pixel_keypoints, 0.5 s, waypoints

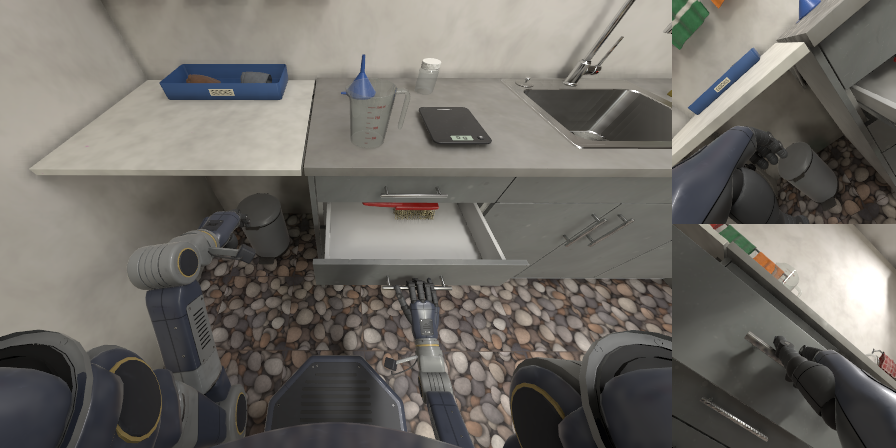R 222 210 689, 0 -37 93, 0 -93 -37, 0, tips 64 96 80, 23 81 105, 5 84 111, -13 79 106, -33 105 101. L -239 39 570, 0 39 92, 0 92 -39, 70, tips 15 -4 124, 21 -89 125, 4 -89 125, -12 -90 122, -27 -88 109. Base. Head 0 52. Camera 664, 0 -62 -79

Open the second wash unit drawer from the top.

R587654486571610488572602487t500500500i501499500m500500500r499500500l500501500 L384492500403545503409499497t500500500i500500500r500500500l499497499 B500500500
